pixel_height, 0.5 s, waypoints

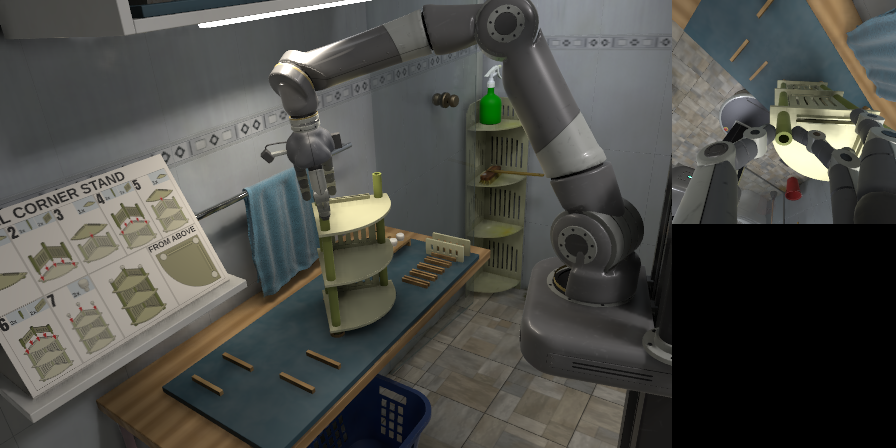R -71 449 1083, 9 100 2, -12 -1 99, 19, tips 0 -22 176, 30 95 176, 0 20 178, -30 95 176. Base. Camera 802, -4 42 91, 100 9 0

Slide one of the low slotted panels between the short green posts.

R322205353500500500515t500493500i500520489m500507500r500517491 B500500500
